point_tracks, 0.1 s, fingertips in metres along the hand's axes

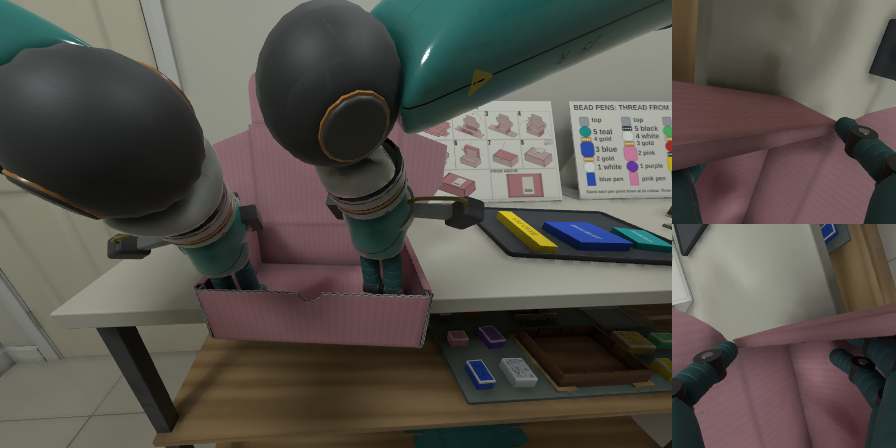R 80 35 317, 35 43 83, -22 90 -38, 82, tips 0 -48 145, 12 55 146, -12 47 147. L -124 43 330, -9 35 93, -25 -91 32, 86, tips 0 52 146, 12 -53 146, -12 -50 147. Base. Head 0 25. Camera 1052, 0 -91 -42
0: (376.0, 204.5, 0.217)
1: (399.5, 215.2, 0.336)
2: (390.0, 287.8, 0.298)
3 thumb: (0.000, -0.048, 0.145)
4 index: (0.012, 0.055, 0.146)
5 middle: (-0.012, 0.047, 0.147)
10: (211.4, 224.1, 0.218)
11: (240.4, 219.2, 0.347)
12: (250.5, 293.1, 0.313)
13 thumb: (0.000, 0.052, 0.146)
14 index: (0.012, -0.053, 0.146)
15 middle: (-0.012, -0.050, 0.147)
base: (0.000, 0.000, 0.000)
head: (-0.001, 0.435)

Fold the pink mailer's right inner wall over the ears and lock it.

0: (384.3, 203.2, 0.226)
1: (403.1, 224.1, 0.341)
2: (398.1, 284.4, 0.302)
3 thumb: (0.000, -0.049, 0.145)
4 index: (0.012, 0.051, 0.146)
5 middle: (-0.012, 0.046, 0.147)
10: (206.8, 235.6, 0.223)
11: (236.1, 223.7, 0.352)
12: (244.1, 302.4, 0.317)
14 index: (0.012, -0.065, 0.145)
